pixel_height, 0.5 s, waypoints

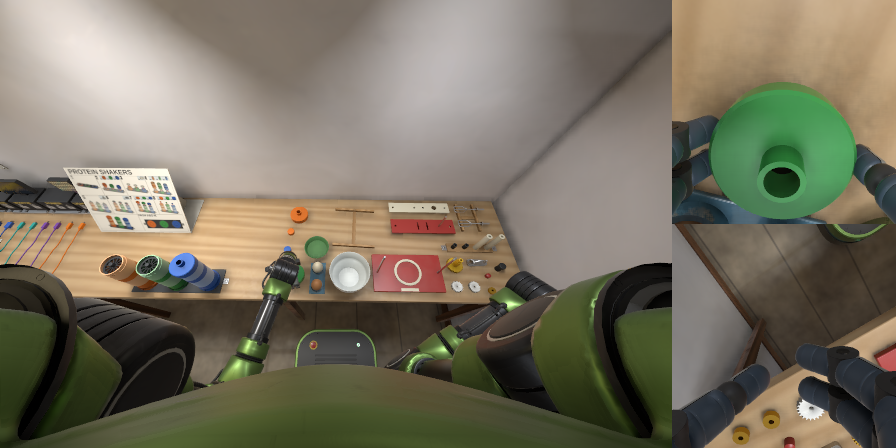R 518 759 95, 0 100 0, -88 -1 48, 16, tips 0 -17 145, 12 16 147, -12 16 147. L -173 896 288, 0 100 0, -19 0 98, 76, tips 0 47 145, 12 -46 147, -12 -47 147. Base. Camera 924, 0 86 51, 100 0 0

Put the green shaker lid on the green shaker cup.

R500319165499499500500t500499501i500500500m500500500 L281264138500485500485t500482498i500516499m500515499 B500500500
